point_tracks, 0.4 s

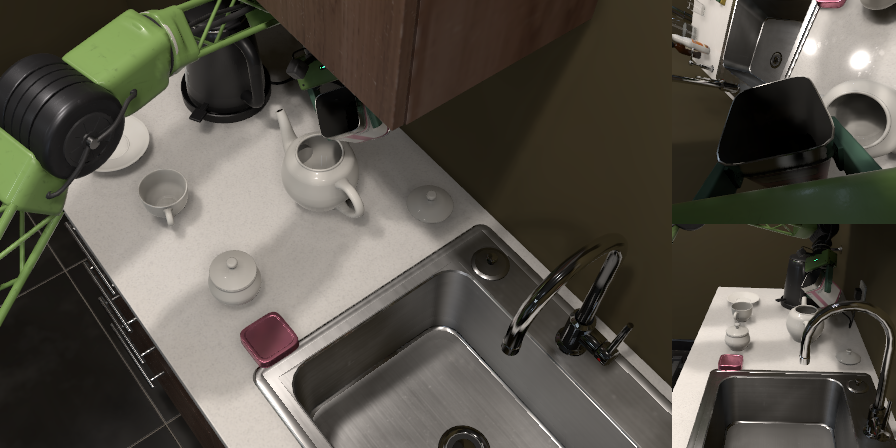R 30 -157 1362, 34 90 26, -86 20 47, 73. Camera 1225, 1 -58 -82
0: (327.7, 58.2, 1.331)
1: (378.0, 120.6, 1.341)
2: (328.7, 134.7, 1.384)

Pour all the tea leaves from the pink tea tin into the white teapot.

0: (331.8, 54.9, 1.374)
1: (375.5, 116.8, 1.387)
2: (342.3, 124.2, 1.436)
